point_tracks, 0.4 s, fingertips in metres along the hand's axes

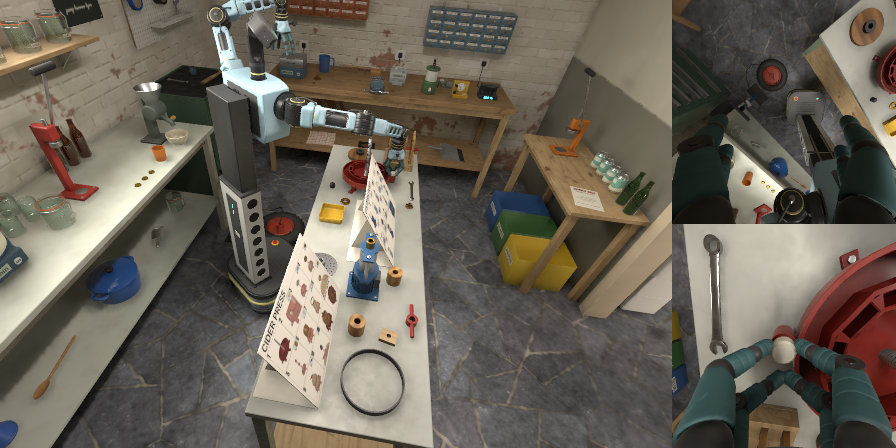R 297 -274 1766, -5 77 64, -100 -3 -4, 18, tips 18 -17 131, 19 17 131, -19 5 127, -19 -5 127. L -271 -892 1732, -6 75 66, 67 52 -53, 112, tips 19 66 131, 19 -66 131, -19 -66 131, -19 66 131. Base. Camera 1022, 6 -75 -66
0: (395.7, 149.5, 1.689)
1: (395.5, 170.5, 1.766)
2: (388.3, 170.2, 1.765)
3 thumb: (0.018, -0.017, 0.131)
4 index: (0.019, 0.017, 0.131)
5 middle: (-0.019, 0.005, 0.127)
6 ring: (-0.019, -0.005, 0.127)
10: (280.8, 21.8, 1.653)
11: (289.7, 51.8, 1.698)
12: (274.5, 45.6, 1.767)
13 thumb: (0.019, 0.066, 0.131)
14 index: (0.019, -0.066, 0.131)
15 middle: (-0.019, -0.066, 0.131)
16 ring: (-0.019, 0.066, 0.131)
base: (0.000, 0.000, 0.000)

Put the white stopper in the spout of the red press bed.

0: (395.6, 150.6, 1.692)
1: (394.0, 171.4, 1.769)
2: (389.6, 171.3, 1.769)
3 thumb: (0.019, -0.003, 0.126)
4 index: (0.019, -0.007, 0.119)
5 middle: (-0.019, -0.004, 0.122)
6 ring: (-0.019, 0.004, 0.122)
10: (280.7, 21.8, 1.653)
11: (289.6, 51.8, 1.697)
12: (274.4, 45.5, 1.767)
